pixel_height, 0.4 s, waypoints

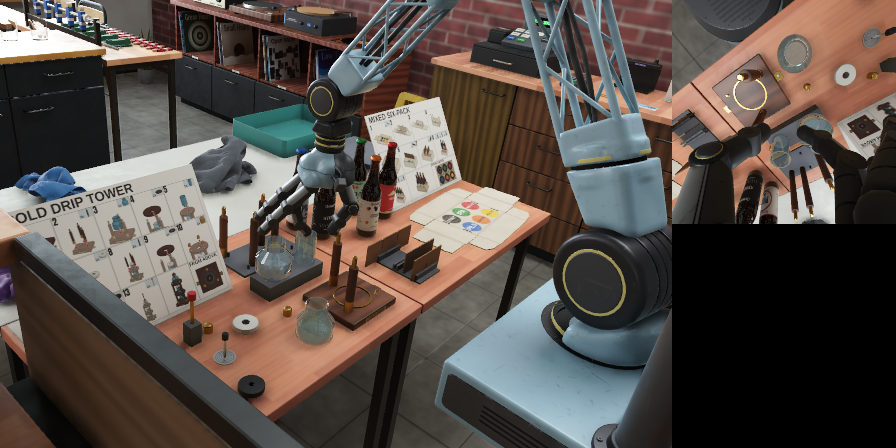R 24 575 1088, -1 100 0, -97 -1 -24, 34, tips 0 -30 175, 30 124 157, 0 28 178, -30 124 157. Base. Camera 772, 5 46 89, 99 -10 0

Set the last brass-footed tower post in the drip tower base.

R290212199500449500499t500500500i500500500m500500500r500500500 B500500500
